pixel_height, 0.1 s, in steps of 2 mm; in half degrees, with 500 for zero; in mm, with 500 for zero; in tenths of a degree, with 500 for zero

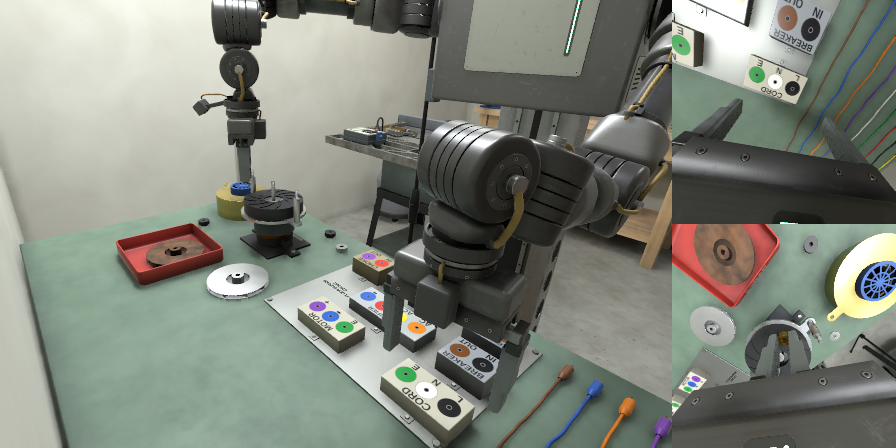R -183 243 807, -1 100 0, -10 0 99, 14. L 118 293 318, 0 100 0, 74 0 -67, 110. Base. Camera 1253, 1 40 92, 100 -3 0

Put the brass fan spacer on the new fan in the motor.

R263165517500500499486 L439364480 B500500500
